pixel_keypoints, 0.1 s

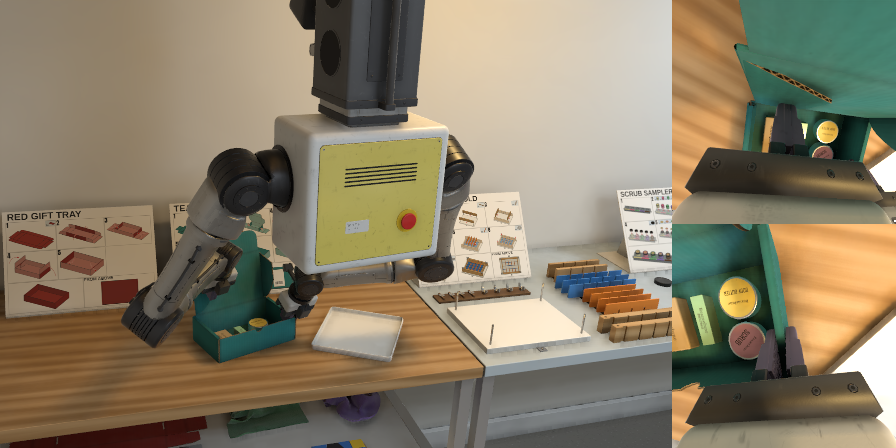R -132 257 1971, -35 66 66, 79 -17 59, 9. L -337 183 1911, -32 62 72, 80 -23 55, 0. Base. Camera 985, 5 -94 -34

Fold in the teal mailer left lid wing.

R465598500448638501455635499 L382565492380600495370604493 B500500500
